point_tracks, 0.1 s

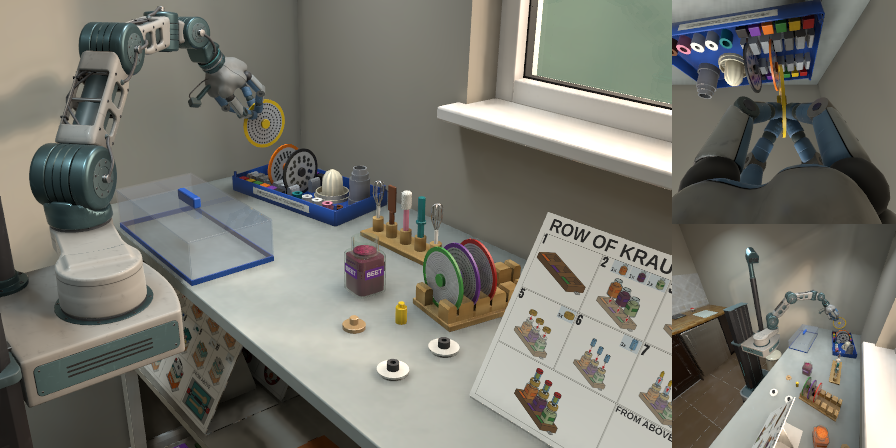R -204 -278 1875, 45 54 71, -4 -79 62, 8, tips 0 -14 157, 12 0 157, 0 13 157, -13 0 157. Base. Camera 701, -1 -92 -39
0: (223.5, 75.1, 1.789)
1: (250.8, 112.3, 1.866)
2: (251.2, 104.4, 1.883)
3: (0.000, -0.014, 0.157)
4: (0.012, 0.000, 0.157)
5: (0.000, 0.013, 0.157)
6: (-0.013, 0.000, 0.157)
base: (0.000, 0.000, 0.000)

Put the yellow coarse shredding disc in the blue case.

0: (227.1, 88.8, 1.835)
1: (253.6, 122.6, 1.917)
2: (253.4, 116.9, 1.929)
3: (0.000, -0.006, 0.154)
4: (0.002, -0.002, 0.152)
5: (0.000, 0.004, 0.153)
6: (-0.003, -0.002, 0.152)
